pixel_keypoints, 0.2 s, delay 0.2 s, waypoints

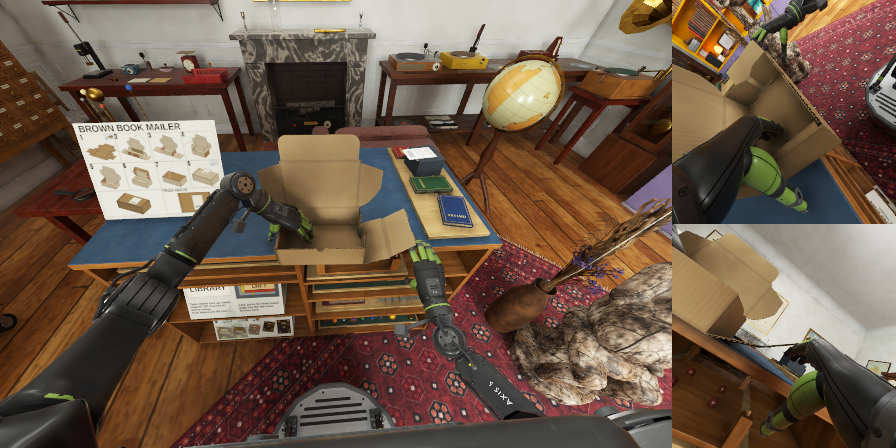R 211 111 652, -10 -24 97, -4 -97 -24, 96, tips 15 -12 123, 21 106 124, 4 106 126, -13 107 121, -28 104 102. L -142 45 687, -6 61 79, -100 -4 -4, 96, tips 15 12 123, 21 -106 124, 4 -107 125, -13 -107 121, -28 -104 102. Base. Head -4 47. Camera 1392, 0 -68 -73

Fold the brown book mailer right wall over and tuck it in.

R585562421563567434564507441t500501500i500500500m500499499r500500500l500500500 L450487514434523507471527512t500500500i500501500m501499501r500500500l500500500 B500500500 E503499
